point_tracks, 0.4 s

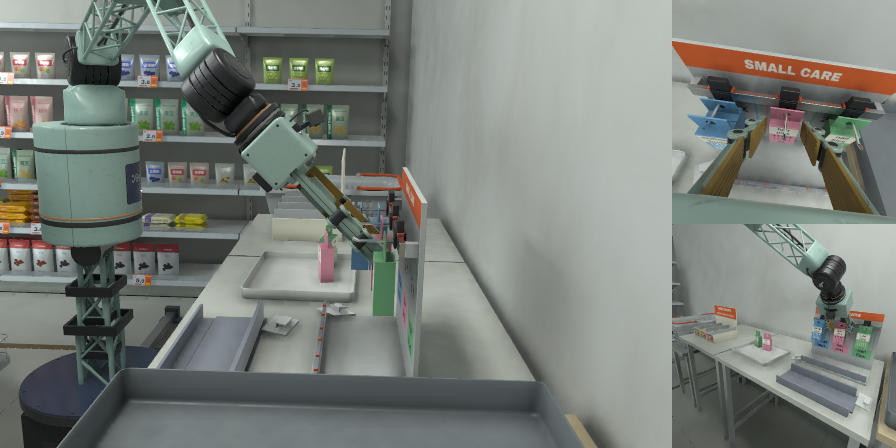R 55 28 1017, 69 71 14, -3 22 -97, 68. Base. Camera 458, 2 -97 -22
0: (316.9, 187.0, 1.000)
1: (368.5, 234.0, 1.059)
2: (369.6, 247.6, 0.974)
base: (0.000, 0.000, 0.000)

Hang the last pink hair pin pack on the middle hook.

0: (300.5, 184.5, 1.002)
1: (352.9, 231.5, 1.061)
2: (352.7, 244.9, 0.976)
